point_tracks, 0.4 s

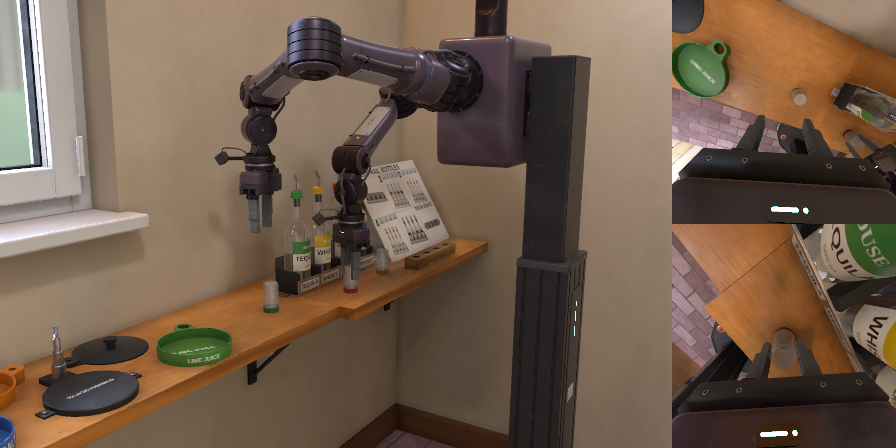R 37 123 1682, 0 98 19, -48 -17 86, 36. L -164 1 1463, 0 98 20, 31 -19 93, 54. Base. Camera 496, 0 -98 -19
0: (349.8, 225.0, 1.659)
1: (355.2, 274.2, 1.658)
2: (344.2, 269.1, 1.706)
10: (258.8, 169.0, 1.439)
11: (266.9, 220.4, 1.497)
12: (253.0, 226.7, 1.428)
base: (0.000, 0.000, 0.000)

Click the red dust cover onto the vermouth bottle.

0: (349.3, 208.8, 1.654)
1: (351.2, 256.7, 1.668)
2: (347.0, 254.9, 1.686)
10: (258.8, 169.0, 1.439)
11: (267.0, 220.4, 1.497)
12: (253.0, 226.7, 1.428)
